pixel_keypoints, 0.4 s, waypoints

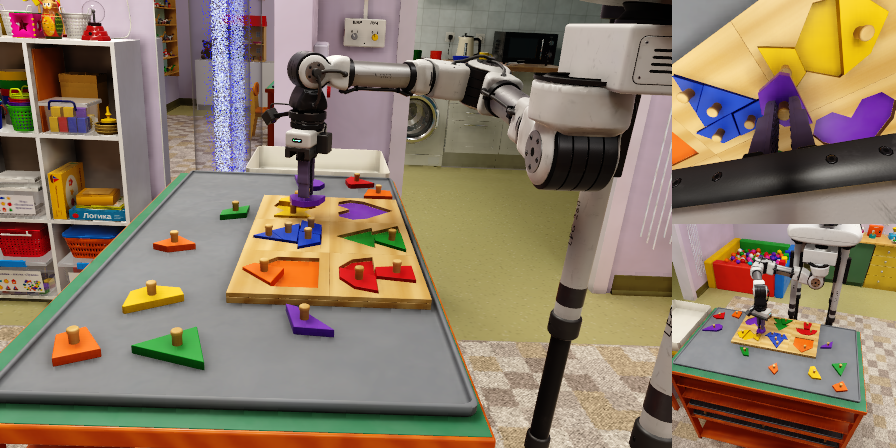R -59 -66 1074, -4 94 34, 27 -32 91, 13. Base. Camera 388, 4 -94 -34

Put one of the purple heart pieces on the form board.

R495353543488442549496440533 B500500500
